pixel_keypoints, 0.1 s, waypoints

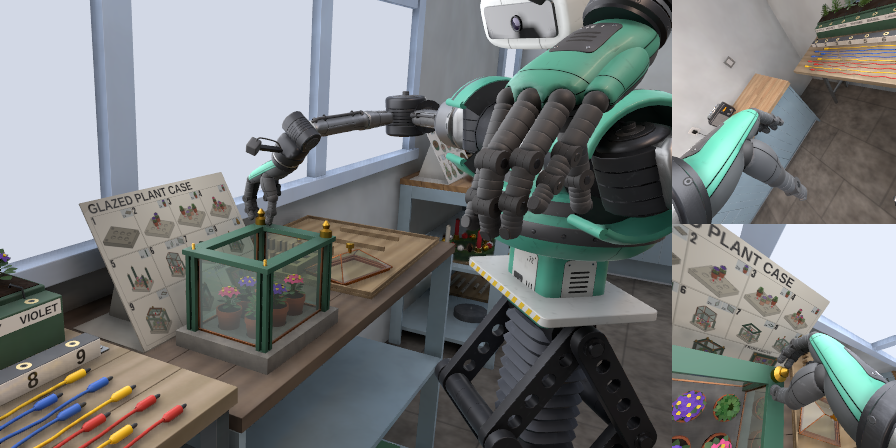R -160 -17 1322, -5 96 27, -67 -23 70, 35, tips 15 22 124, 24 72 125, 7 71 126, -10 41 60, -22 40 56. L 146 -13 450, -4 97 26, 82 -12 57, 96, tips 15 12 123, 21 -106 124, 4 -106 125, -13 -107 122, -28 -104 102. Base. Camera 550, 5 -96 -26

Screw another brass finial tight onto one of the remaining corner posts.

R428389498433475499420469496t500500500i500499500m500500500r500500504l500500502 L718218500742462500643485500 B500501500
